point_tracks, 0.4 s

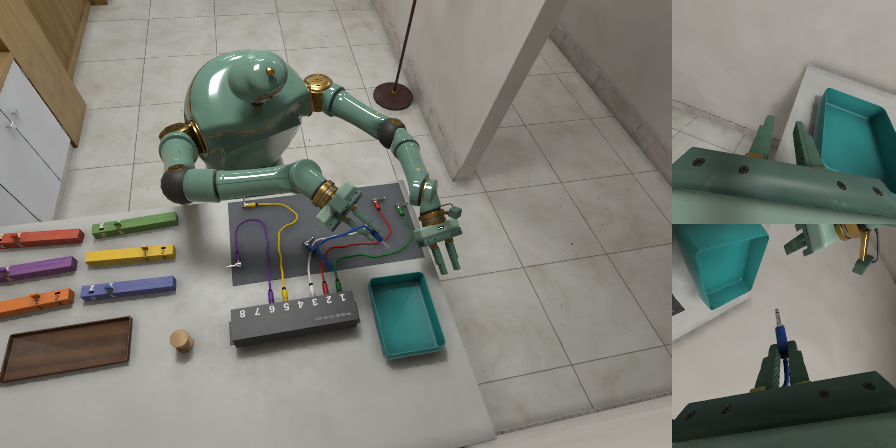R 83 19 881, 77 62 -14, 63 -78 3, 12. L 296 114 1013, 31 95 -6, -92 28 -25, 28. Camera 970, 6 -54 -84
0: (330.6, 199.2, 0.897)
1: (367.1, 237.0, 0.880)
2: (376.0, 225.9, 0.881)
10: (433.6, 223.1, 1.021)
11: (440.8, 269.6, 1.007)
12: (456.3, 263.9, 1.019)

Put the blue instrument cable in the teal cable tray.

0: (313.4, 189.0, 0.873)
1: (354.0, 223.4, 0.854)
2: (359.0, 216.0, 0.849)
10: (433.5, 223.0, 1.021)
11: (440.8, 269.5, 1.007)
12: (456.3, 263.8, 1.019)
